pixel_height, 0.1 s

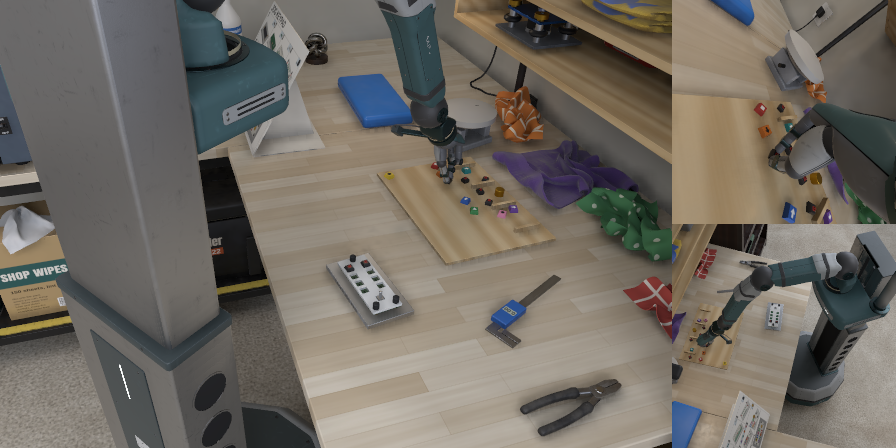R 278 729 1190, 12 99 -9, 60 0 80, 1, tips 16 33 124, 17 55 126, 6 44 64. Base. Camera 761, 1 59 81, 100 -2 0

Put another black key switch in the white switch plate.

R447170051500501501499t501510497i501490497m500501498 B500500500
